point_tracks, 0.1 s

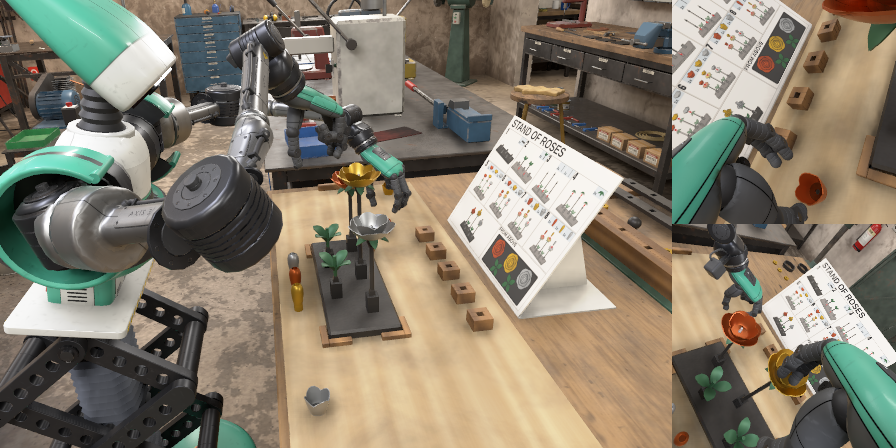R -34 -120 920, 4 89 45, 78 -31 54, 63, tips 15 8 124, 24 85 125, 6 86 125, -10 40 66, -22 39 60. L 116 -48 1251, 5 90 44, -84 -20 51, 45, tips 15 -17 124, 24 -77 125, 6 -77 125, -10 -40 66, -21 -39 60. Base. Camera 598, -4 -90 -44
0: (311.2, 84.4, 0.866)
1: (295.9, 159.9, 0.897)
2: (333.9, 148.5, 0.942)
3: (0.015, 0.008, 0.124)
4: (0.024, 0.085, 0.125)
5: (0.006, 0.086, 0.125)
6: (-0.010, 0.040, 0.066)
7: (-0.022, 0.039, 0.060)
10: (383.5, 154.6, 1.198)
11: (372.0, 200.4, 1.267)
12: (396.4, 205.5, 1.234)
13: (0.015, -0.017, 0.124)
14: (0.024, -0.077, 0.125)
15: (0.006, -0.077, 0.125)
16: (-0.010, -0.040, 0.066)
17: (-0.021, -0.039, 0.060)
base: (0.000, 0.000, 0.000)

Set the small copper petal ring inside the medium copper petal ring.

0: (307.0, 105.9, 0.840)
1: (293.1, 183.7, 0.867)
2: (327.0, 169.3, 0.921)
7: (-0.021, 0.040, 0.059)
10: (383.6, 154.6, 1.197)
11: (372.0, 200.4, 1.267)
12: (396.4, 205.5, 1.234)
16: (-0.010, -0.040, 0.067)
